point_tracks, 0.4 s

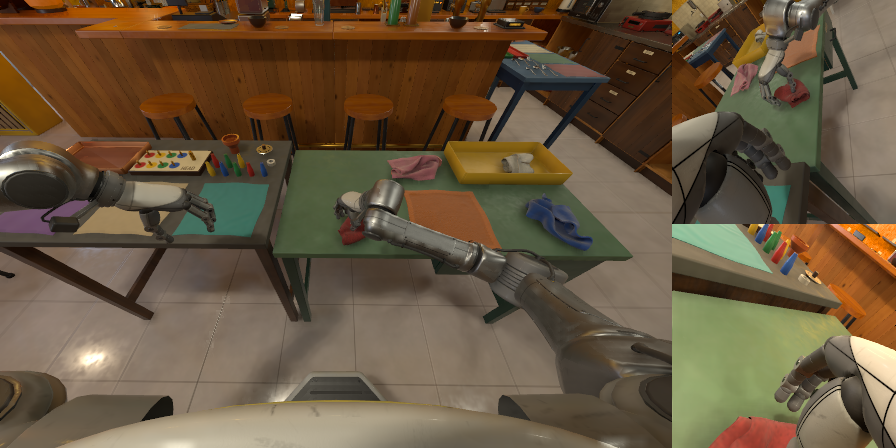R 34 -9 754, -5 59 81, -59 -67 45, 49, tips 13 18 134, 24 83 136, 7 83 135, -11 84 131. L -341 19 520, -1 64 77, -86 38 -33, 71, tips 12 -8 134, 25 -94 136, 6 -95 135, -12 -95 131. Base. Head 0 50. Camera 1414, 0 -64 -77
0: (348.8, 195.9, 0.657)
1: (351.5, 227.2, 0.739)
2: (339.0, 213.6, 0.770)
3: (0.013, 0.018, 0.134)
4: (0.024, 0.083, 0.136)
5: (0.007, 0.083, 0.135)
6: (-0.011, 0.084, 0.131)
10: (156.8, 192.6, 0.428)
11: (166.3, 239.0, 0.505)
12: (208.5, 223.6, 0.535)
13: (0.012, -0.008, 0.134)
14: (0.025, -0.094, 0.136)
15: (0.006, -0.095, 0.135)
16: (-0.012, -0.095, 0.131)
base: (0.000, 0.000, 0.000)
head: (-0.002, 0.871)

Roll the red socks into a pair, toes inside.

0: (347.8, 189.3, 0.642)
1: (351.2, 222.6, 0.723)
2: (337.5, 207.7, 0.756)
3: (0.013, 0.016, 0.134)
4: (0.026, 0.085, 0.136)
5: (0.006, 0.085, 0.135)
6: (-0.011, 0.086, 0.131)
13: (0.011, -0.008, 0.134)
14: (0.025, -0.095, 0.135)
15: (0.006, -0.094, 0.135)
